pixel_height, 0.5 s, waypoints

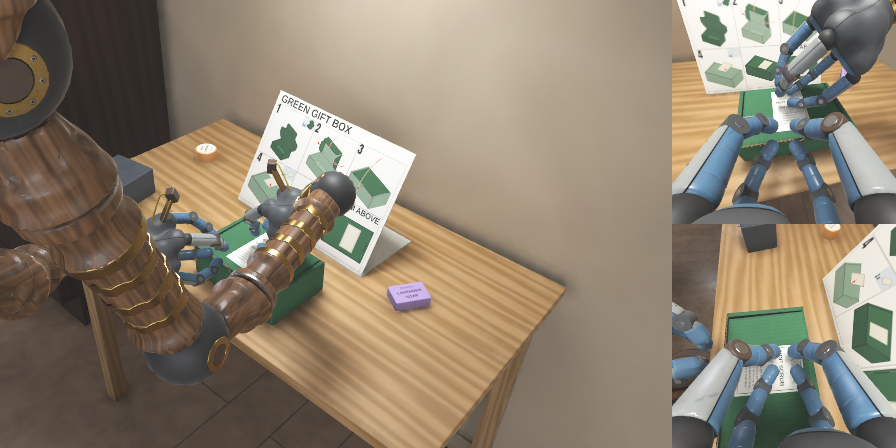R -94 829 1068, -46 73 50, 87 48 10, 30, tips 0 -20 179, 21 0 179, -1 29 183, -27 3 182. L -195 818 993, 68 47 57, 71 -62 -33, 30, tips 0 25 179, 24 0 179, 0 -25 179, -25 0 179. Base. Camera 943, 4 60 80, 100 -7 0

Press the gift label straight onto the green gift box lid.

R252245101500500500492t500500500i501500500m502492496r506498497 L188232132500525502499t500500500i500500500m500500500r500500500 B500500500
